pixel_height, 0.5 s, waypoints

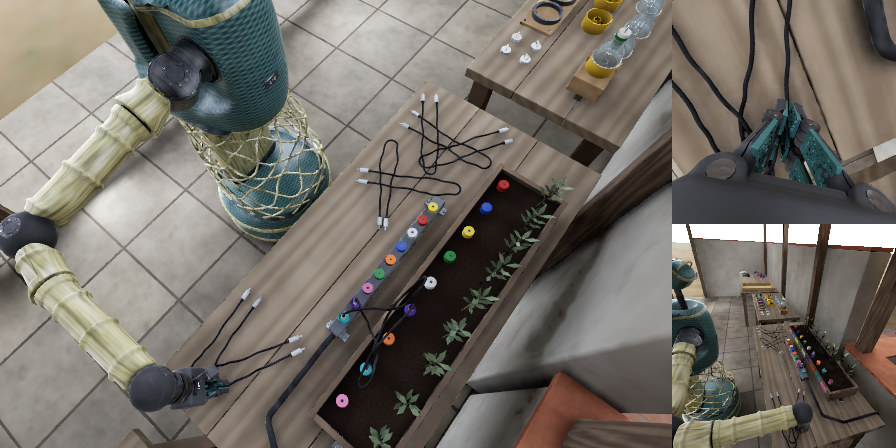R -356 1078 42, 23 97 4, 18 0 -98, 5. Camera 1100, -5 91 41, 100 5 0

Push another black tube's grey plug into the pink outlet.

R213387041500500500495
